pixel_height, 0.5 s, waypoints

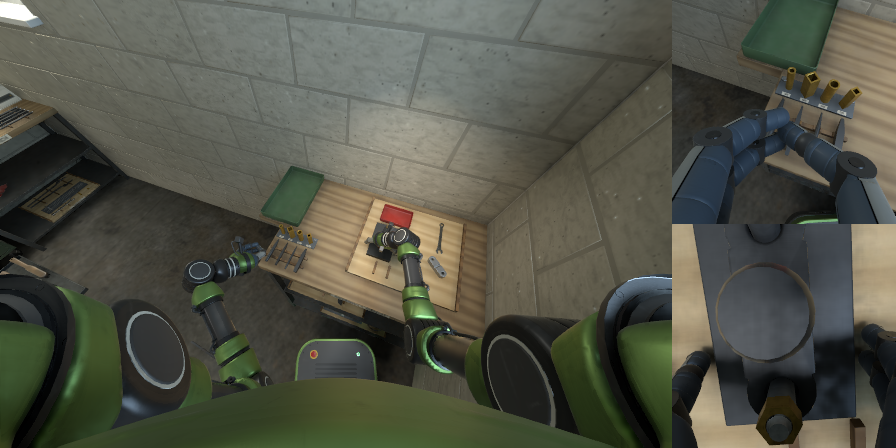R 208 929 457, 10 97 24, 93 0 -37, 124, tips 0 -71 145, 12 70 147, -12 70 147. L -290 745 361, 7 67 74, 100 0 -9, 0, tips 0 3 144, 12 -4 146, -12 -4 146. Base. Head 0 58. Camera 964, 0 85 53, 100 0 0

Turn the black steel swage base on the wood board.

R380246035500500500467t500516501i500487500m500487500 L256247219500500500501t500499500i500500500m500500500 B500500500
